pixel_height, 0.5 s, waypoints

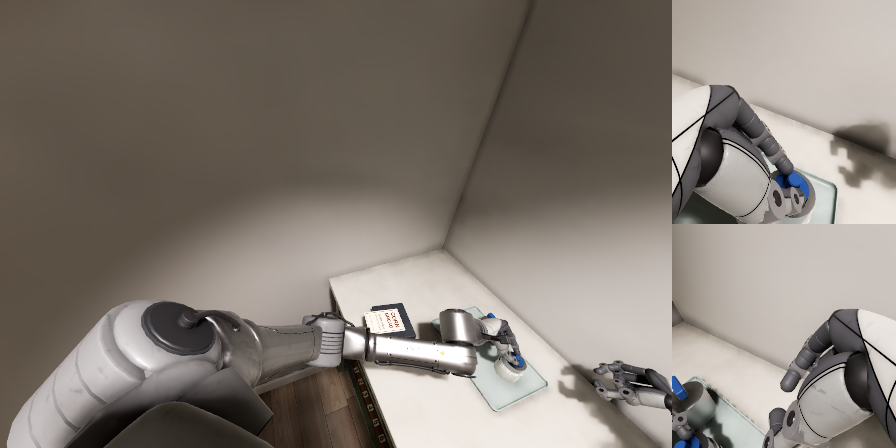R 613 606 218, -48 70 53, 74 0 67, 7, tips 17 34 123, 18 68 124, 7 46 79, -11 43 71. L 495 661 291, 59 67 -45, -61 0 -79, 7, tips 16 -34 134, 17 -66 136, 7 -48 68, -11 -47 60. Base. Camera 752, 0 59 81, 100 0 0

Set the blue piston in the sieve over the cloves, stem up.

R595376146500500500500t500501500i500499500m500500500r500500500 L514355086500500500493t501486496i502514495m500500500r500500500 B500500500
